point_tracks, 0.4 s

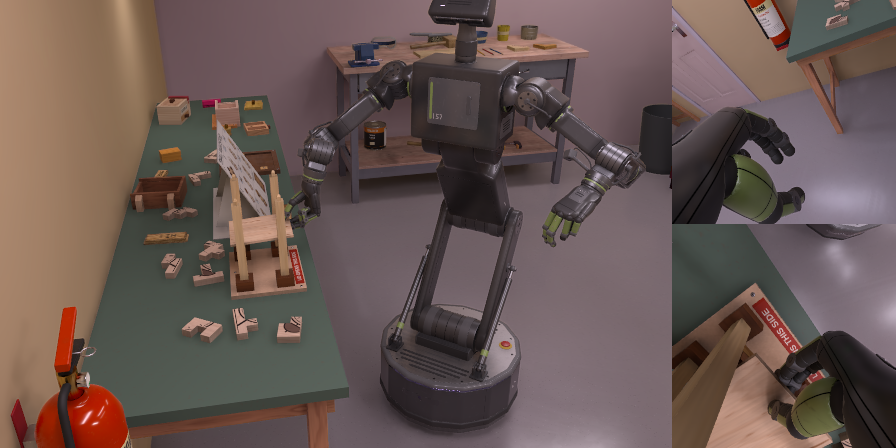R -140 -6 1832, -75 66 -9, 51 65 56, 2, tips 15 35 124, 24 52 125, 7 53 125, -10 43 56, -22 42 51. L 536 33 1574, -10 86 50, 81 -21 54, 33, tips 15 -23 124, 24 -71 125, 6 -71 125, -10 -40 66, -21 -39 59. Base. Camera 952, -3 -90 -44
0: (317.2, 193.0, 1.842)
1: (283.1, 218.4, 1.825)
2: (287.5, 223.6, 1.838)
3: (0.015, 0.035, 0.124)
4: (0.024, 0.052, 0.125)
5: (0.007, 0.053, 0.125)
6: (-0.010, 0.043, 0.056)
7: (-0.022, 0.042, 0.051)
10: (570.4, 192.9, 1.515)
11: (563.1, 234.3, 1.589)
12: (549.4, 239.2, 1.560)
13: (0.015, -0.023, 0.124)
14: (0.024, -0.071, 0.125)
15: (0.006, -0.071, 0.125)
16: (-0.010, -0.040, 0.066)
17: (-0.021, -0.039, 0.059)
base: (0.000, 0.000, 0.000)

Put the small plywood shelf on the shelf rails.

0: (316.0, 195.6, 1.845)
1: (282.7, 222.0, 1.831)
2: (286.8, 226.5, 1.842)
3: (0.018, 0.059, 0.115)
4: (0.021, 0.042, 0.120)
5: (0.006, 0.043, 0.119)
10: (569.6, 193.2, 1.514)
11: (562.6, 234.6, 1.588)
12: (548.7, 239.6, 1.559)
14: (0.024, -0.072, 0.125)
